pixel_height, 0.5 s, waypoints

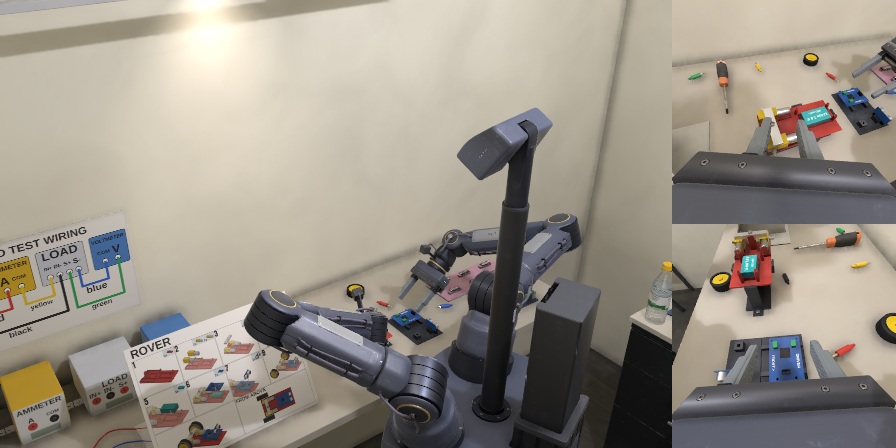R 204 1165 1690, -64 64 -43, -56 0 83, 70. L 30 1090 1462, -18 58 79, 98 1 21, 34. Base. Camera 1232, -1 47 88, 100 1 0

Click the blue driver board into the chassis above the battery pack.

R406314025500500500500 L353327142500500500500 B500500500
